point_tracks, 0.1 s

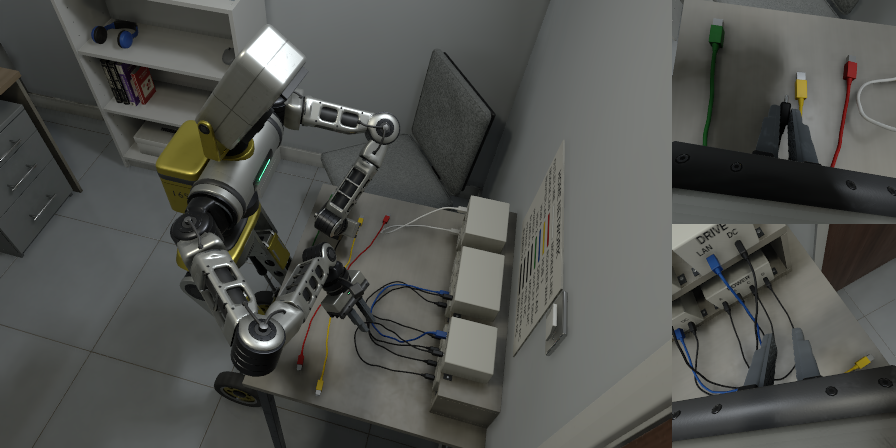R 72 234 1210, 52 76 39, -56 65 -51, 20. L 37 2 1572, 28 2 96, 90 35 -27, 11. Base. Camera 1285, 1 -61 -79
0: (339.1, 285.5, 1.163)
1: (369.8, 315.2, 1.220)
2: (360.9, 327.7, 1.200)
10: (336.4, 222.7, 1.457)
11: (351.6, 225.3, 1.568)
12: (342.6, 221.8, 1.577)
base: (0.000, 0.000, 0.000)

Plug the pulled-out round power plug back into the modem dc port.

0: (339.1, 285.6, 1.163)
1: (369.8, 315.2, 1.220)
2: (360.9, 327.8, 1.200)
10: (338.9, 217.3, 1.424)
11: (354.9, 220.9, 1.533)
12: (349.3, 218.0, 1.540)
